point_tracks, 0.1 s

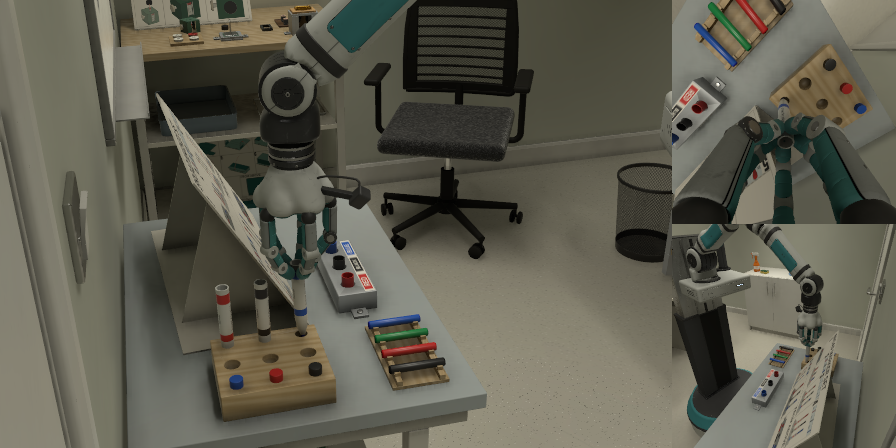R -51 54 1169, 3 90 44, -99 8 -10, 13, tips 0 -12 147, 13 -5 147, 9 13 148, -10 12 148, -13 -4 146. Base. Camera 714, -3 -90 -44
0: (292.4, 181.6, 1.116)
1: (309.3, 261.8, 1.171)
2: (284.9, 264.0, 1.167)
3: (0.000, -0.012, 0.147)
4: (0.013, -0.005, 0.147)
5: (0.009, 0.013, 0.148)
6: (-0.010, 0.012, 0.148)
7: (-0.013, -0.004, 0.146)
base: (0.000, 0.000, 0.000)

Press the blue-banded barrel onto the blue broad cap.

0: (293.4, 159.4, 1.120)
1: (305.5, 240.8, 1.173)
2: (290.9, 242.1, 1.172)
3: (0.000, -0.002, 0.142)
4: (0.001, 0.000, 0.140)
5: (0.000, 0.000, 0.140)
6: (0.000, 0.001, 0.140)
7: (-0.003, 0.000, 0.140)
